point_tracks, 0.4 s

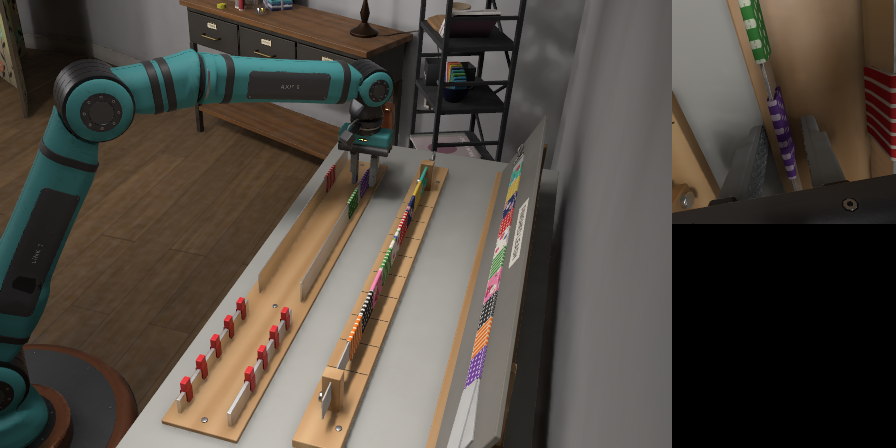R 62 -101 1601, -2 85 53, -96 -18 24, 30. Camera 799, 2 -85 -53
0: (365.2, 128.5, 1.538)
1: (373.4, 179.6, 1.595)
2: (352.0, 176.0, 1.607)

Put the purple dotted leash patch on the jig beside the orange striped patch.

0: (365.5, 128.3, 1.538)
1: (367.3, 178.3, 1.599)
2: (358.7, 176.9, 1.603)
